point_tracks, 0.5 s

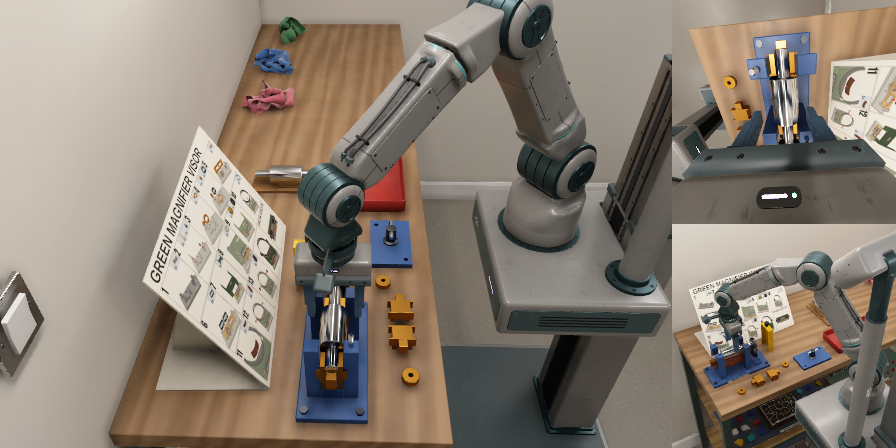R -2 133 890, 2 76 65, -100 -1 4, 62. Base. Camera 1684, -2 -76 -65
0: (332.1, 251.3, 0.812)
1: (360.0, 307.0, 0.888)
2: (307.9, 306.3, 0.891)
base: (0.000, 0.000, 0.000)

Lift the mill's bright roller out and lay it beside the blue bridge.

0: (330.9, 271.8, 0.838)
1: (357.7, 324.5, 0.914)
2: (307.1, 323.5, 0.917)
